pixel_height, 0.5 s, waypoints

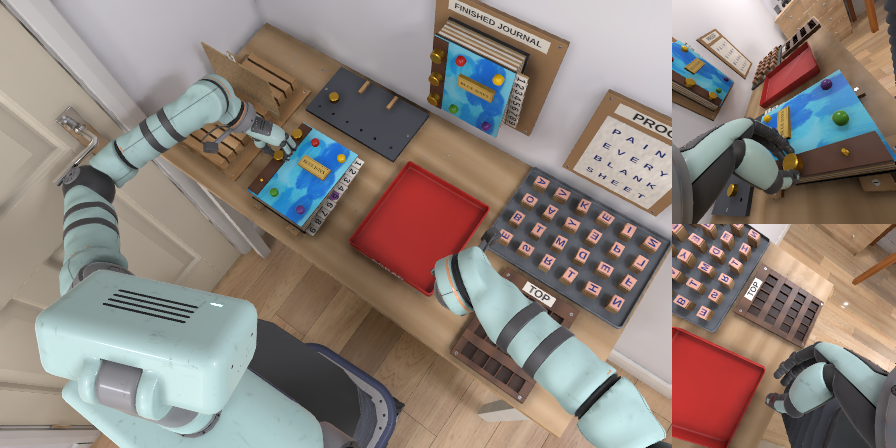R 69 861 228, -39 71 59, 39 70 -59, 19, tips 12 24 104, 20 55 105, 5 56 105. L -245 966 546, -1 100 -1, -99 -1 15, 16, tips 10 -25 104, 20 -54 104, 5 -53 104. Base. Camera 1029, -12 92 36, 99 12 0

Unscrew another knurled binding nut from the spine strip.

R440279168500500500501t500500500i500501500m500500500 L278154063501375501484t507477491i498513496m499511495
